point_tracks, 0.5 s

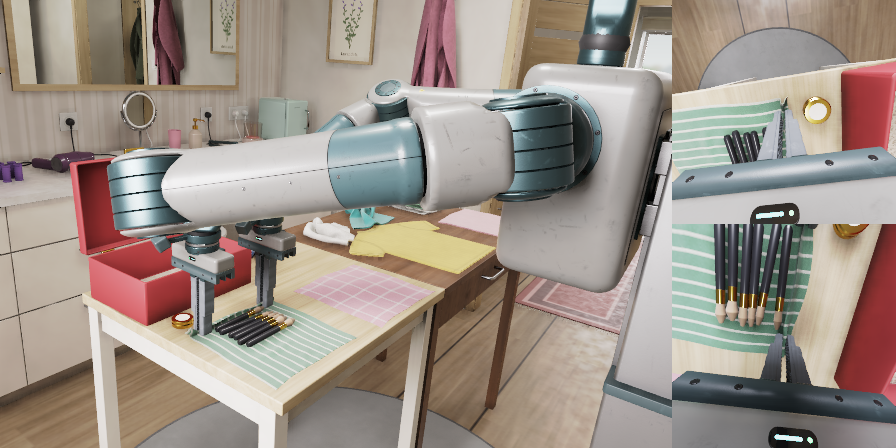R -159 170 1174, -7 95 30, -80 -23 55, 7. L -264 204 1041, -7 95 30, -80 -23 55, 6. Base. Camera 534, 7 -95 -30
0: (265.5, 248.7, 1.138)
1: (268.3, 300.9, 1.166)
2: (259.4, 297.0, 1.181)
10: (201.6, 269.8, 1.006)
11: (197.6, 323.5, 1.049)
12: (206.4, 328.0, 1.034)
base: (0.000, 0.000, 0.000)

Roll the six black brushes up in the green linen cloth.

0: (266.2, 245.9, 1.135)
1: (269.3, 298.3, 1.163)
2: (260.6, 294.7, 1.177)
10: (202.8, 266.2, 1.000)
11: (199.8, 320.8, 1.041)
12: (206.5, 324.2, 1.030)
